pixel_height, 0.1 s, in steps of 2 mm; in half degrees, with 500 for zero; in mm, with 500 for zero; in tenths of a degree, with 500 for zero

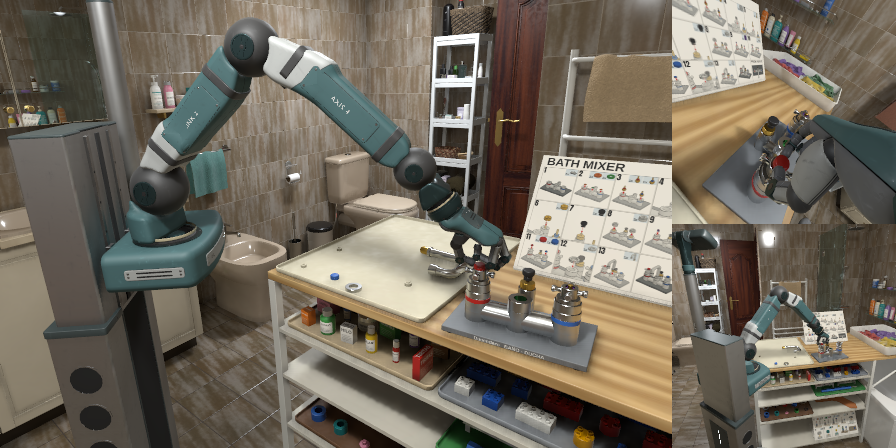R 262 363 790, 11 97 22, 86 2 -51, 8, tips 19 30 107, 19 62 108, 6 45 63. Base. Camera 1359, -1 31 95, 100 4 0

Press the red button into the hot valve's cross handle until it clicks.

R479268499500500500499t500499500i500501500m500500500 B500500500
